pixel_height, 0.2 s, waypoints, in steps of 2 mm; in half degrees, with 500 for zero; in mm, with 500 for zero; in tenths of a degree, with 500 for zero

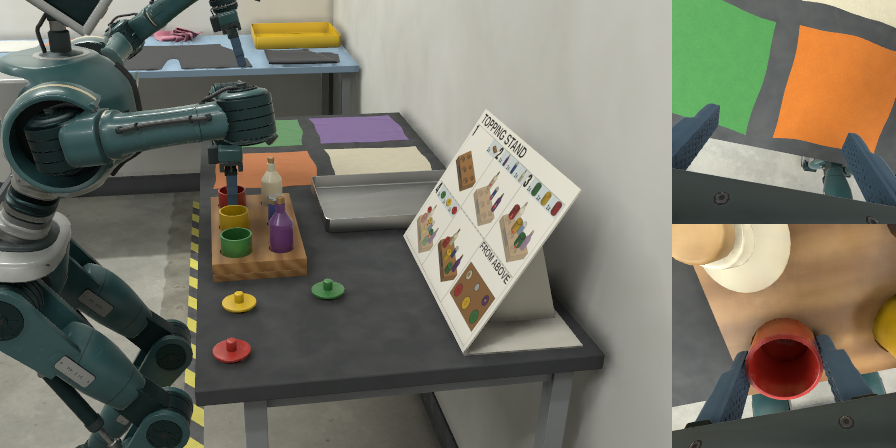R -215 591 1446, 0 100 0, 15 0 -99, 57. L -241 392 1891, 24 97 4, 16 0 -99, 110. Base. Camera 1448, 0 41 91, 100 -1 0

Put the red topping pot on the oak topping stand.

R231195428500501500522 L239056528500501500500 B500500500
